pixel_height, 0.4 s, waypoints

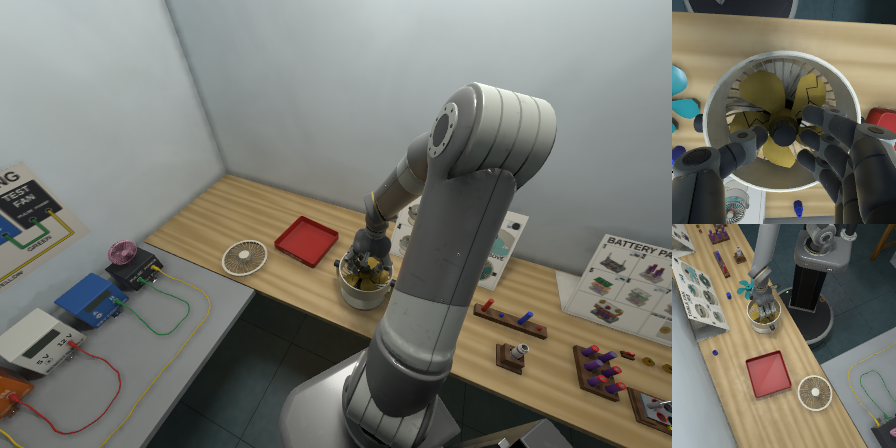R 104 736 514, -5 100 2, -91 -5 41, 38, tips 0 -32 175, 30 29 178, 0 30 178, -30 29 177. Base. Head -27 46. Camera 891, 0 72 70, 100 0 0

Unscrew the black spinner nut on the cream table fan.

R366266155500595500500t500500500i500500500m500500500r500500500 B500500500
